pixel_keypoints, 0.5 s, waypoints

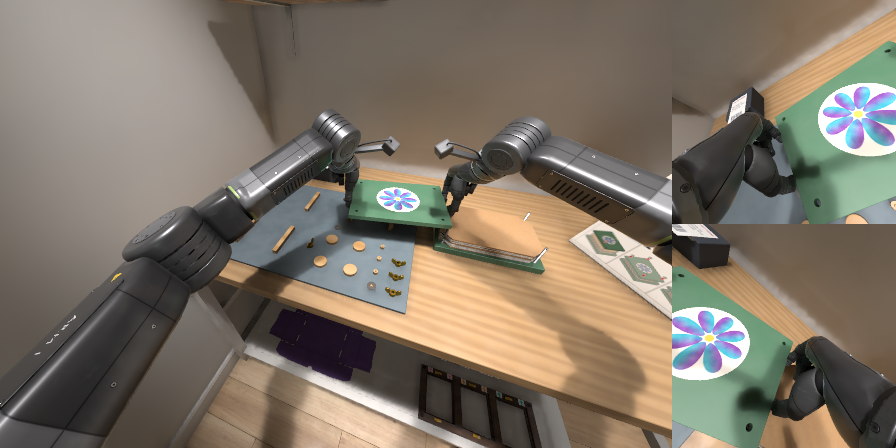R 284 -53 577, -6 74 67, 18 -65 74, 36, tips 11 12 124, 13 83 125, 6 43 69, -10 41 61, -21 40 55. L 42 -79 608, 6 76 65, -15 65 -74, 36, tips 10 -12 124, 13 -83 125, 6 -44 71, -10 -41 63, -21 -40 57. Base. Head 0 30. Camera 433, 0 -76 -65

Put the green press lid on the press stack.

R627402497609478493604457503t504499500i502500500m500500503r500500503l501500503 L516391494515465490518445500t505500500i503501500m500500499r500500500l500500500 B505450464
